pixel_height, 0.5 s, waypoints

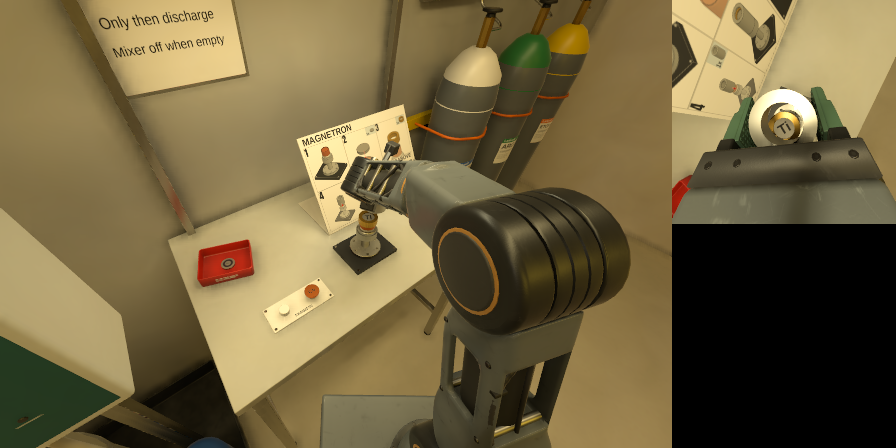R 105 442 554, 28 71 65, 92 0 -39, 59. Base. Head 1 44. Camera 637, 0 70 71, 100 0 0

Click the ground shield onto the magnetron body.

R370202178499499500487 B501500501
